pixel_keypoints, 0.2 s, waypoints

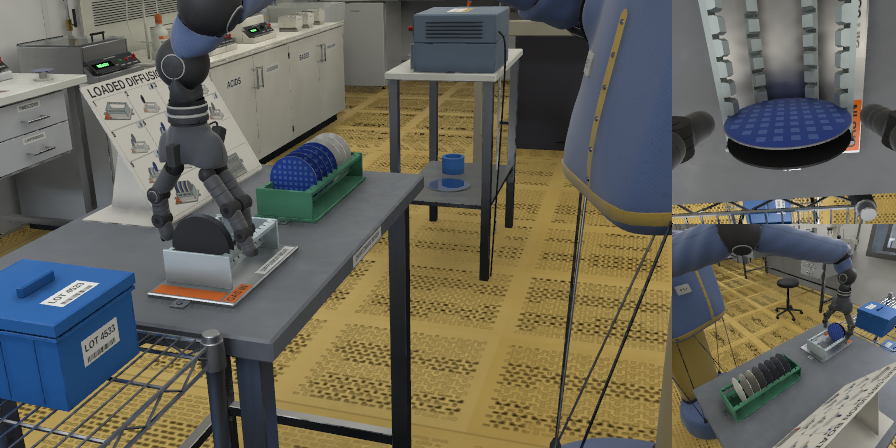R -210 16 1226, 3 94 34, 88 14 -46, 129, tips 0 -66 176, 15 69 179, -15 103 172. Base. Camera 505, -4 -94 -34

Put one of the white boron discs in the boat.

R358381498326484499406504497t500500500i500500500m500500500 B500500500
